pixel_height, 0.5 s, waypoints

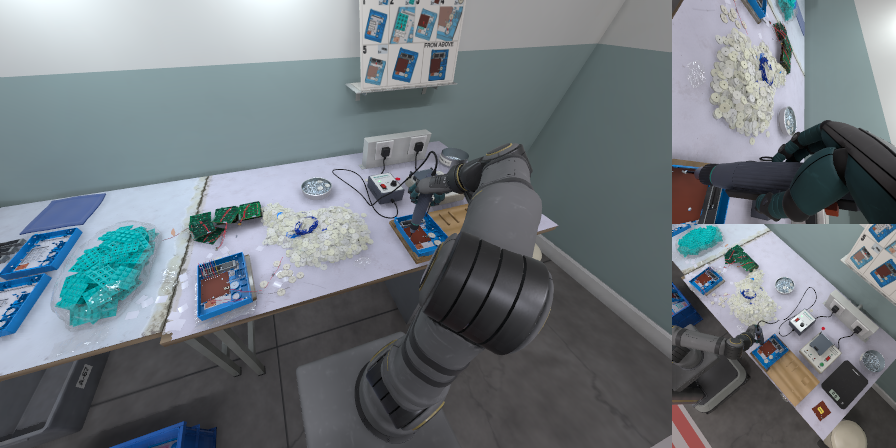R 238 385 474, 16 89 43, -92 -2 39, 32, tips 13 14 105, 20 58 105, 6 59 106. Base. Head -17 45. Camera 573, 0 71 71, 100 0 0

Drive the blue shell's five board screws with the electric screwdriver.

R423199189499500500485t502515497i499492498m499492496 B500500500
